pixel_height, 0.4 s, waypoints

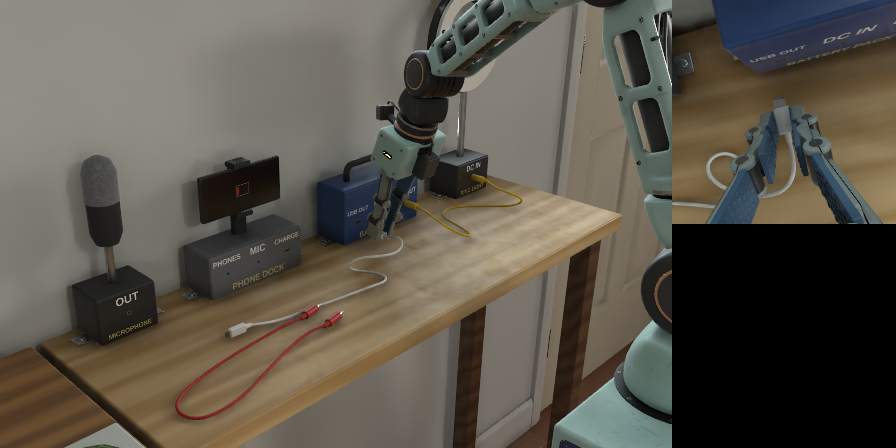R 72 520 1197, -24 94 24, 71 1 70, 15. Base. Camera 575, 0 40 92, 100 1 0

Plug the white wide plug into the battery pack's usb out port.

R379224053500500500493
